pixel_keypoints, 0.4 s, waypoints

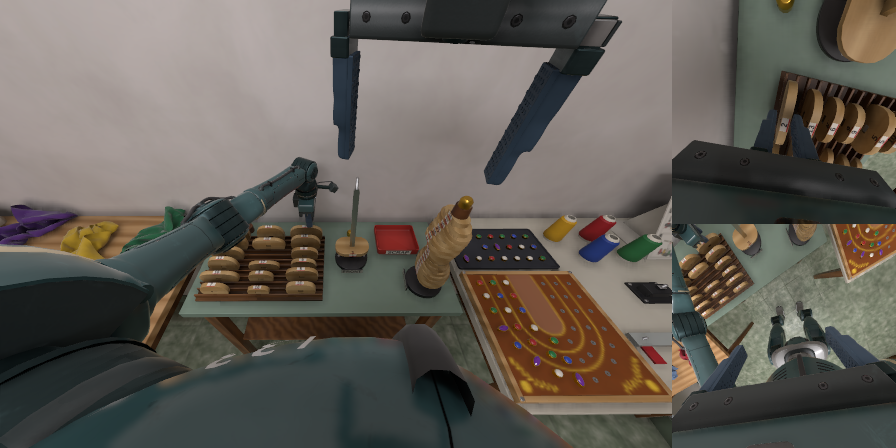R 67 -59 184, 0 69 72, 95 23 -22, 110. L -92 -11 787, -1 69 73, 0 73 -69, 22. Base. Head 18 46. Camera 1432, 0 -69 -72

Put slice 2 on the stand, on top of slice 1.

R652087500 L471465523474509520475497520 B500500500
